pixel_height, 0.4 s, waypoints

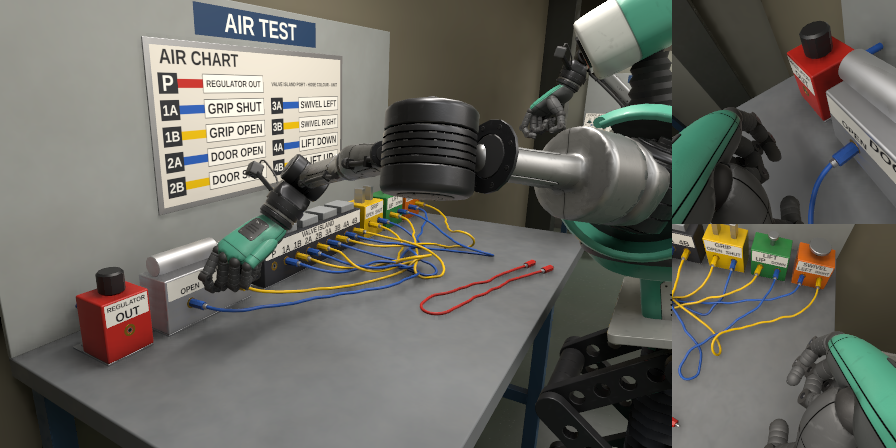R 526 121 1262, -7 90 -44, -65 29 70, 20, tips 16 22 106, 17 72 108, 6 43 74, -10 40 66, -22 40 59. L -174 319 751, -24 96 17, 65 2 76, 22, tips 17 -21 106, 17 -71 107, 7 -44 71, -10 -41 62, -22 -40 56. Base. Camera 404, 0 27 96, 100 0 0

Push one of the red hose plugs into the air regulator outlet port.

R542137283500500500501t500499500i500500500m500500500r500500500l500500500 L271275090505532502499t500499500i500500500m500501503r500500504l500500503 B500500500
